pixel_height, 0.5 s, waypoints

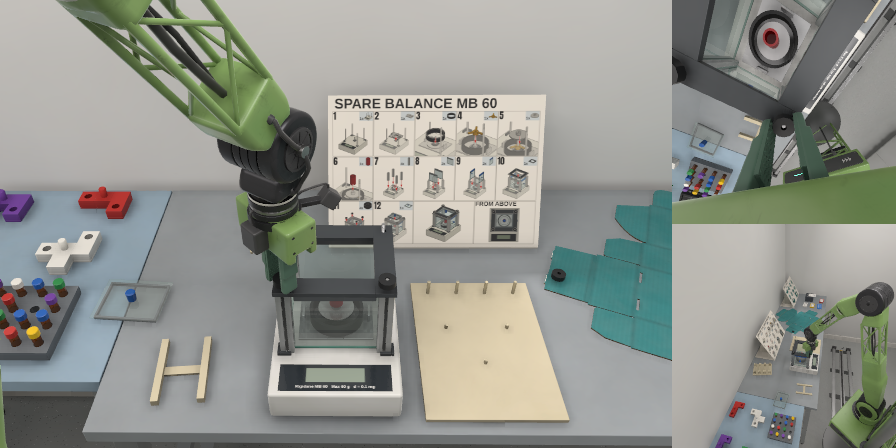R -86 611 606, 0 100 0, 67 0 -74, 24. Base. Camera 814, -1 64 77, 100 1 0

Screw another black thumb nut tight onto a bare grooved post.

R281283203500562500492 B500500500
